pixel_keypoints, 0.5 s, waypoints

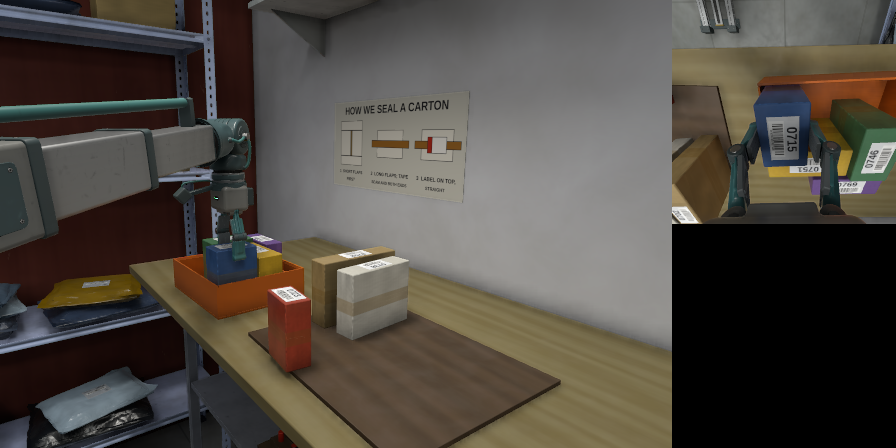R -213 54 906, 0 98 19, -61 -15 77, 56. Base. Camera 1203, 1 -98 -19

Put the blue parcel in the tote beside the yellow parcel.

R393463501406557497386544506
